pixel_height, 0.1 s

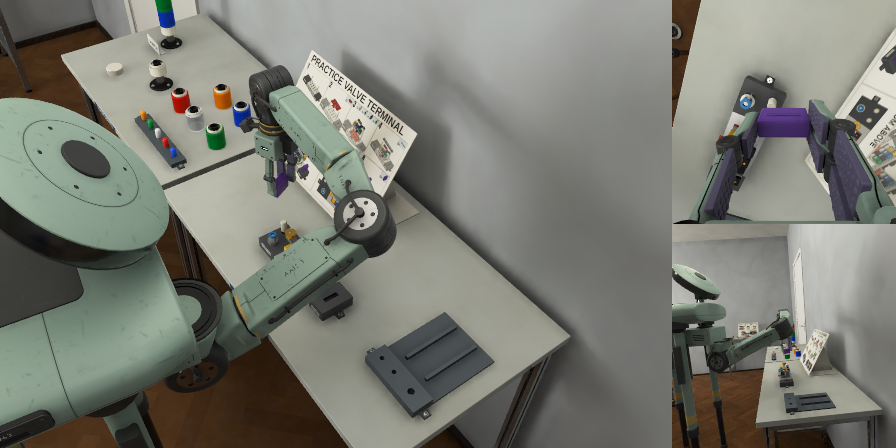R -118 948 1071, 1 100 1, 49 -1 87, 47. Base. Camera 1115, 1 71 70, 100 -1 0

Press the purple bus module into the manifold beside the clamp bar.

R292195175499517501489 B500500500
